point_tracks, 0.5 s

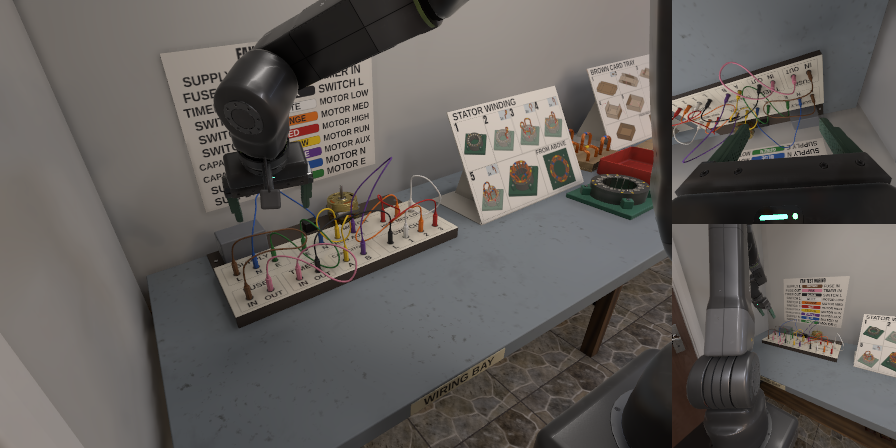R -105 -29 619, -6 51 86, -96 21 -20, 100. Base. Camera 1335, -9 -87 -49
0: (264.2, 157.4, 0.516)
1: (306.8, 198.3, 0.631)
2: (234.8, 213.1, 0.607)
base: (0.000, 0.000, 0.000)

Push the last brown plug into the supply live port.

0: (266.8, 156.6, 0.513)
1: (308.6, 198.3, 0.627)
2: (236.2, 213.3, 0.602)
